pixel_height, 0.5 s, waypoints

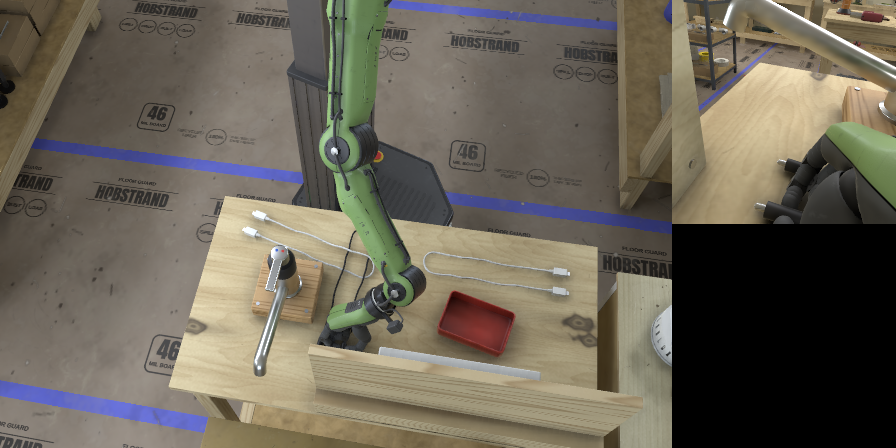R -41 1398 466, -10 89 -44, -97 0 23, 0, tips 19 35 105, 19 56 106, 6 44 66, -10 41 58. Base. Camera 1393, -3 88 48, 100 4 0

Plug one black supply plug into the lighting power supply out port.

R341349011499500500500t502520489i504483489m500501498r500501498 B500500500
